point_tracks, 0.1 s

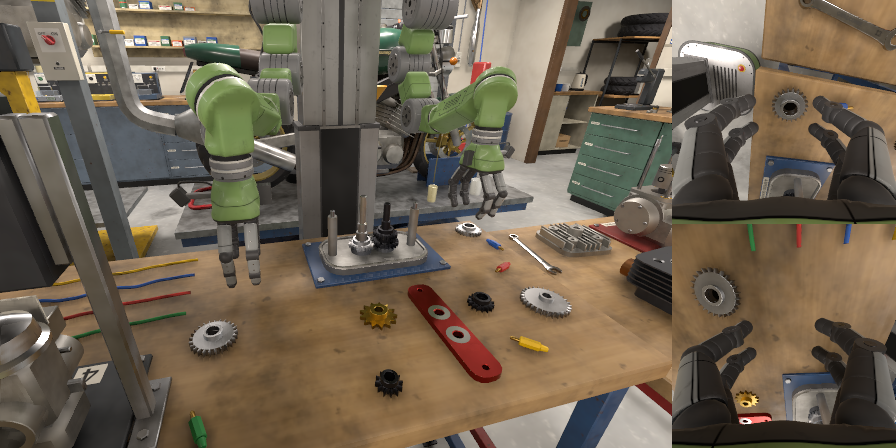R -152 65 552, -1 91 42, -21 -41 89, 69, tips 18 -42 146, 18 42 146, -18 42 146, -18 -43 146. L 323 -42 788, -1 91 42, 40 39 -83, 63, tips 18 39 147, 18 -39 147, -18 -39 147, -18 39 147. Base. Camera 363, 0 -90 -43
0: (234.6, 193.8, 0.501)
1: (242.3, 277.2, 0.512)
2: (244.2, 249.4, 0.591)
3: (0.018, -0.042, 0.146)
4: (0.018, 0.042, 0.146)
5: (-0.018, 0.042, 0.146)
6: (-0.018, -0.043, 0.146)
10: (481.6, 154.7, 0.737)
11: (485.4, 211.5, 0.753)
12: (459.5, 199.4, 0.822)
13: (0.018, 0.039, 0.147)
14: (0.018, -0.039, 0.147)
15: (-0.018, -0.039, 0.147)
16: (-0.018, 0.039, 0.147)
base: (0.000, 0.000, 0.000)

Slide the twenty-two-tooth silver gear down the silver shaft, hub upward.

0: (231.8, 200.7, 0.495)
1: (240.1, 284.9, 0.507)
2: (242.3, 255.2, 0.585)
3: (0.018, -0.043, 0.146)
4: (0.018, 0.043, 0.147)
10: (482.4, 157.3, 0.729)
11: (486.0, 214.7, 0.746)
12: (459.9, 201.9, 0.815)
13: (0.018, 0.040, 0.147)
14: (0.018, -0.039, 0.146)
15: (-0.018, -0.039, 0.146)
16: (-0.018, 0.039, 0.146)
